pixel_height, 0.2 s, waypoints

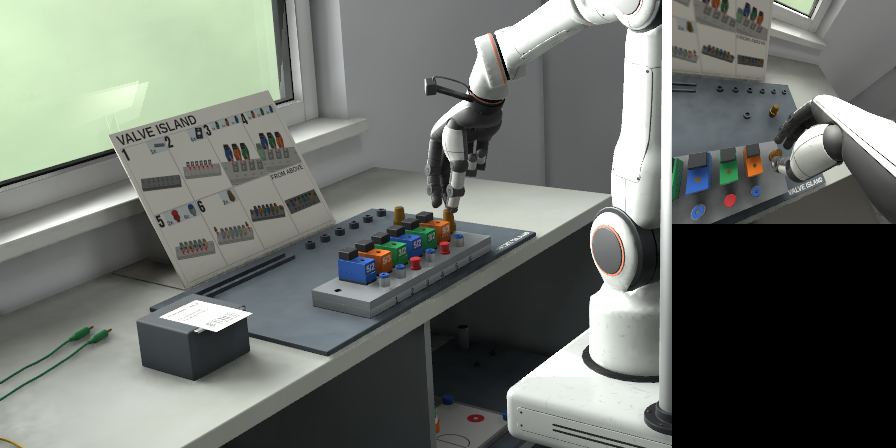R 158 555 1923, -14 98 -12, -25 8 96, 24, tips 21 44 177, 34 88 178, 9 89 178, -14 57 94, -30 55 85. Base. Camera 656, -2 29 96, 100 8 0

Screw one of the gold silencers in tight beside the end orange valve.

R447197103504480503500t500500500i500499499r500500500l500500500 B500500500
